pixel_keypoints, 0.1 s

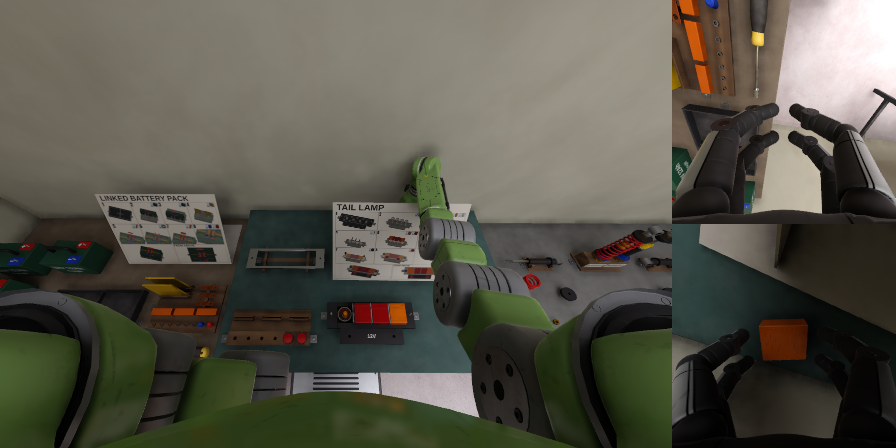R 285 -33 943, -1 55 84, -92 33 -22, 76, tips 18 -46 146, 18 45 147, -18 46 147, -18 -46 146. L -587 388 575, -15 54 83, 14 84 -52, 10, tips 18 13 146, 18 -13 146, -18 -13 146, -18 13 146. Base. Head 0 57. Camera 818, 0 -54 -84

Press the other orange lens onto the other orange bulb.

R576462515578483515556496512t500500500i500500500m500500500r500500500 L224733500263739503266723497t500500500i500500500m500501500r500500500 B500500500 E500499
